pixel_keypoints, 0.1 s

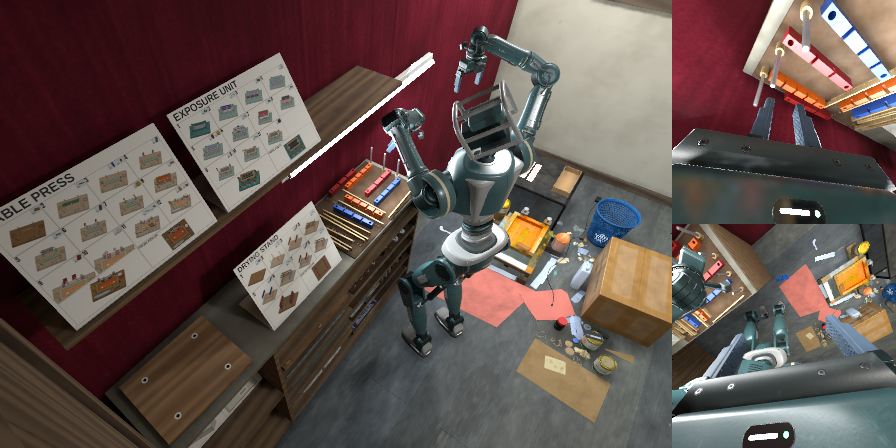R 558 -590 1781, 1 67 74, 84 -41 35, 110. L 258 -366 2001, -45 51 73, -26 72 -65, 28. Base. Camera 1430, -1 -67 -74

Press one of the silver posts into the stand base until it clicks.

R636252500 L560357516546385515548377515 B500500500
